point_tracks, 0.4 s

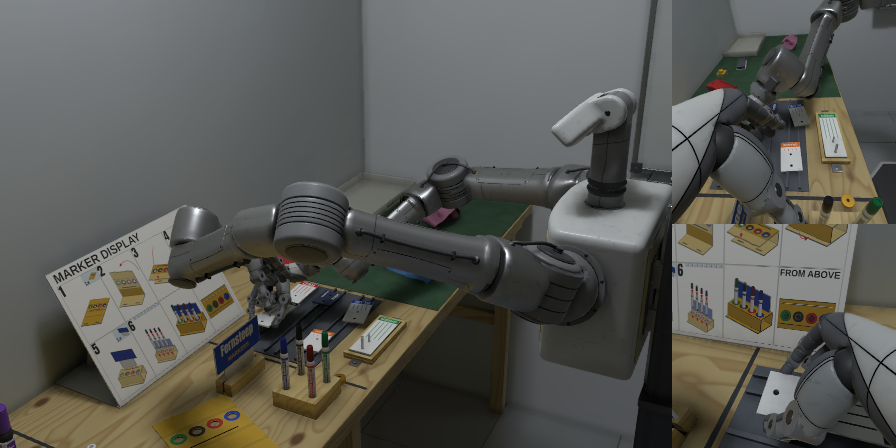R -168 215 1744, -27 95 -14, -85 -17 50, 30, tips 13 16 134, 16 78 135, 7 48 68, -11 46 61. L -117 129 1524, 52 82 25, -18 39 -90, 104, tips 9 10 133, 25 -112 135, 7 -113 135, -11 -113 131. Base. Camera 916, -3 -92 -39
0: (276.6, 266.7, 1.761)
1: (270.4, 319.7, 1.731)
2: (252.8, 314.6, 1.757)
3: (0.013, 0.016, 0.134)
4: (0.016, 0.078, 0.135)
5: (0.007, 0.048, 0.068)
6: (-0.011, 0.046, 0.061)
10: (243.4, 238.9, 1.494)
11: (268.7, 302.7, 1.468)
12: (283.8, 273.7, 1.580)
13: (0.009, 0.010, 0.133)
14: (0.025, -0.112, 0.135)
15: (0.007, -0.113, 0.135)
16: (-0.011, -0.113, 0.131)
base: (0.000, 0.000, 0.000)

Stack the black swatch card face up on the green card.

0: (309.2, 260.5, 1.731)
1: (301.3, 313.7, 1.705)
2: (288.2, 310.2, 1.723)
3: (0.015, 0.045, 0.128)
4: (0.020, 0.052, 0.128)
6: (-0.011, 0.047, 0.060)
10: (243.6, 239.0, 1.494)
11: (268.8, 302.9, 1.468)
12: (284.0, 273.9, 1.580)
